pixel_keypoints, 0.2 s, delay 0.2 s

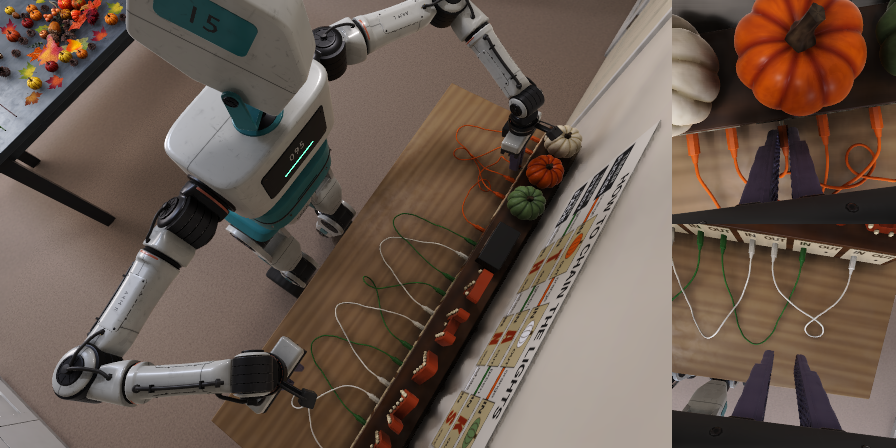R -93 322 845, 14 35 93, -57 79 -21, 26. L 532 -178 1163, 29 45 85, -58 79 -22, 12. Base. Camera 1123, -9 -32 -94

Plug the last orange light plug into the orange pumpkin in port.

R441722500462708500450735500 L688374494681416496684408494 B500500500
